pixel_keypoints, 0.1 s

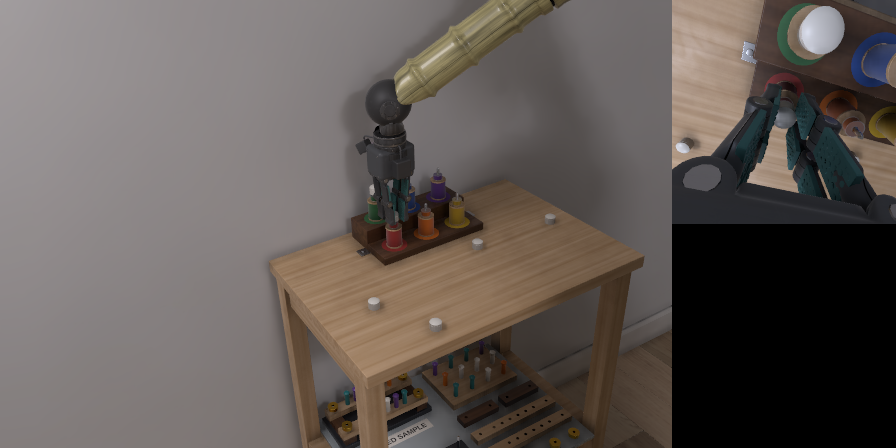R 115 -27 1374, 8 86 50, 88 -29 37, 18. Base. Camera 776, -8 -86 -50

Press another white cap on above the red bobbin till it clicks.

R553399500544485498567473503 B500500500
